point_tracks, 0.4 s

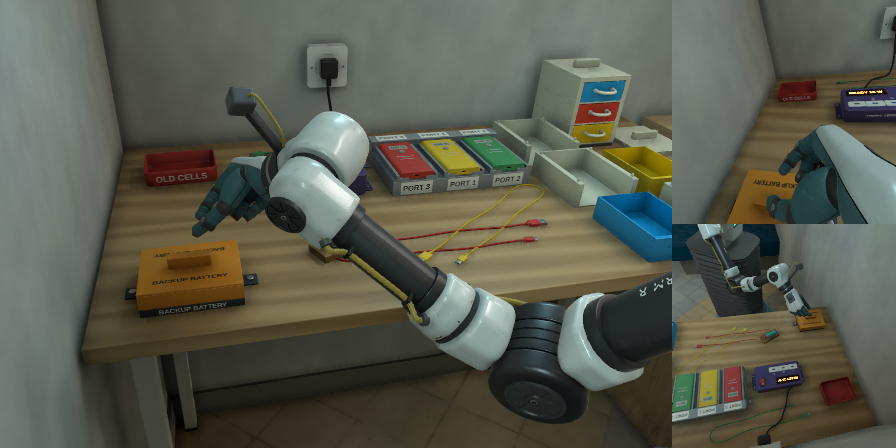R -172 -6 731, -72 64 25, -13 -48 87, 14, tips 15 26 124, 15 67 125, 6 44 74, -10 40 66, -22 39 59. Base. Camera 467, 2 -86 -50
0: (265.8, 155.3, 0.702)
1: (200.2, 224.4, 0.716)
2: (202.3, 212.0, 0.746)
3: (0.015, 0.026, 0.124)
4: (0.015, 0.067, 0.125)
5: (0.006, 0.044, 0.074)
6: (-0.010, 0.040, 0.066)
7: (-0.022, 0.039, 0.059)
base: (0.000, 0.000, 0.000)

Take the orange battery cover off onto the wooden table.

0: (253.0, 187.5, 0.717)
1: (189.1, 255.0, 0.731)
2: (191.3, 241.5, 0.761)
6: (-0.010, 0.041, 0.066)
